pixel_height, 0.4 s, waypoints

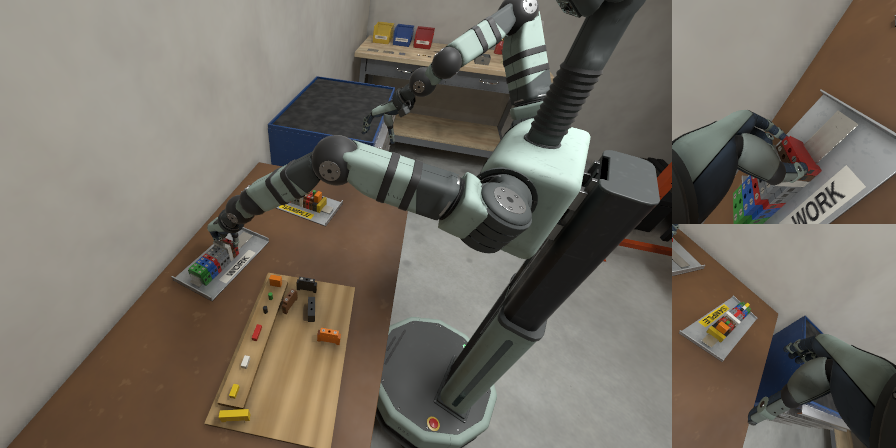R 153 440 888, 0 100 0, -82 0 58, 81, tips 13 -10 103, 18 89 104, 3 89 105, -11 90 102. L -280 664 634, 2 100 4, 89 0 -46, 24, tips 13 -14 105, 12 -64 105, 6 -38 53, -8 -36 47. Base. Camera 718, 3 68 74, 100 -5 0

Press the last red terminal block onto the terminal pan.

R377135278500500500500 L227240053500500499502t500502500i500499500m500500500r500501500 B500500500
